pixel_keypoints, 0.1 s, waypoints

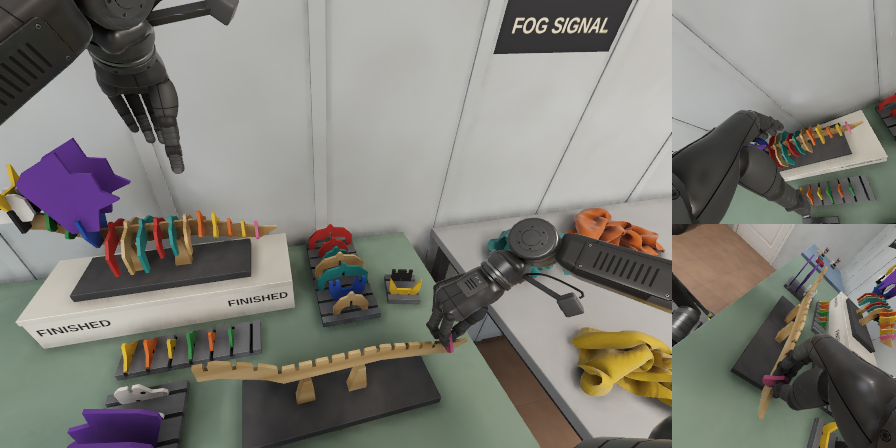R 207 206 570, -8 81 58, -97 8 -25, 1, tips 16 40 124, 24 55 125, 7 55 125, -10 43 56, -22 42 51. L -231 -108 438, -1 80 59, 46 53 -71, 96, tips 15 12 123, 21 -106 124, 4 -106 125, -13 -107 122, -28 -104 102. Base. Head -27 35. Camera 1418, 1 -81 -59

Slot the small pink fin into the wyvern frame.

R631601506616665506604669504t502520492i498491496m499491496r500499500l501500500 L307243502340410501334366501 B500500500
